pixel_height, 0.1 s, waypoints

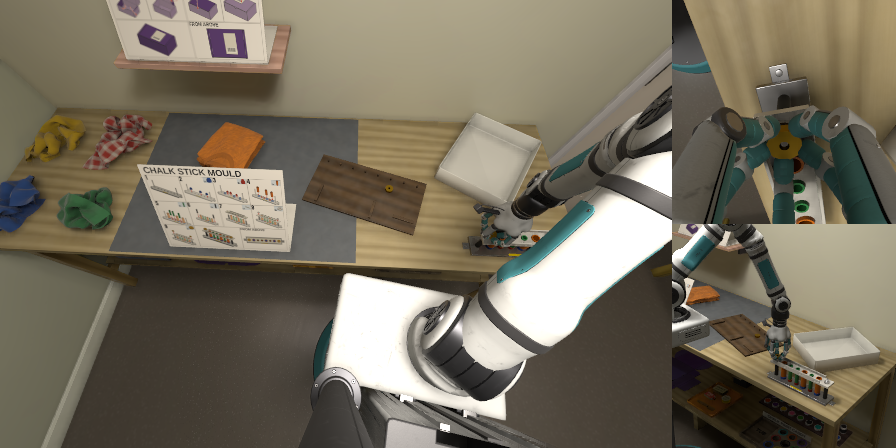R 490 781 346, 0 100 0, 93 0 38, 23, tips 0 -19 147, 19 -7 146, 12 16 146, -12 16 147, -19 -6 146. Base. Head 12 64. Camera 895, 0 90 44, 100 0 0

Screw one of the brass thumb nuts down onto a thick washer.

R492232115501577500486t500509495i490506494m493490494r508490494l513501493 B500500500 E495498
